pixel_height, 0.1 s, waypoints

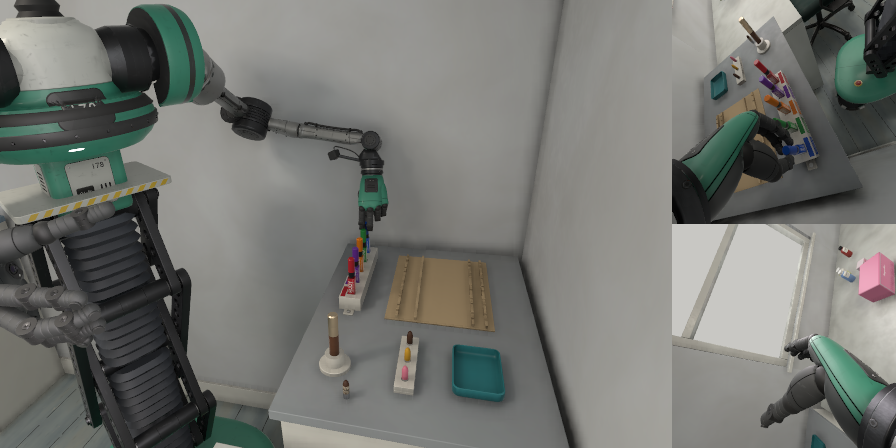R -225 175 336, 97 -17 15, 20 31 -93, 96, tips 15 -12 123, 21 106 124, 4 106 125, -13 107 122, -28 104 102. L 65 495 1073, 2 96 28, 7 -28 96, 9, tips 15 -35 123, 25 -63 126, 6 -56 123, -9 -40 58, -22 -40 53. Base. Camera 610, -2 42 91, 100 4 0

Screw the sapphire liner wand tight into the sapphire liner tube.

R089253434 L366223114500498500501t503501500i500499500m500498500r500499499l501500500 B500500500
